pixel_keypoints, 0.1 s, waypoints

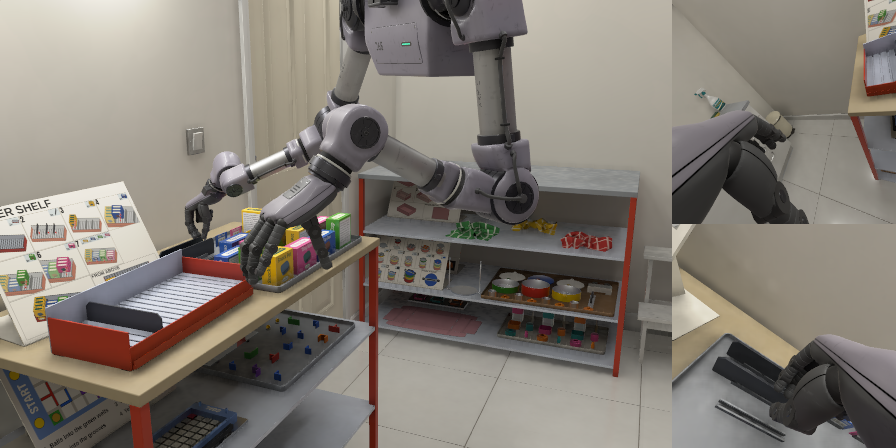R -388 29 1811, 1 97 25, -87 -11 49, 13, tips 15 33 124, 22 61 125, 5 61 125, -11 40 66, -27 38 60. L -70 63 935, 1 97 25, 94 -10 33, 96, tips 15 12 123, 26 -105 124, 5 -106 125, -16 -106 122, -40 -102 103. Base. Camera 558, -1 -97 -25

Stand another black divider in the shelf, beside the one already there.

R361452500369515498359512501t500500500i500500500m500500500r500500500l500500499 L449443500489555500413569500 B474441543
